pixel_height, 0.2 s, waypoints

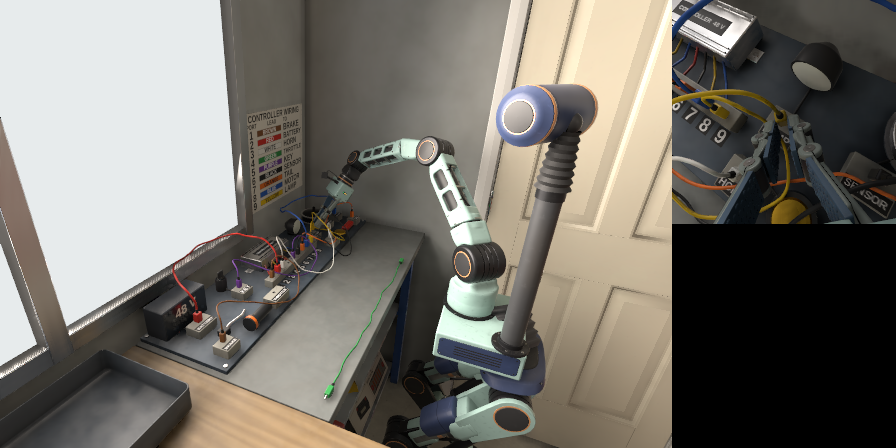R -52 597 1371, -54 81 -22, -39 0 92, 12. Base. Camera 678, 1 40 91, 100 -3 0

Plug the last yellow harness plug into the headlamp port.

R316222075500500500488 B500500500
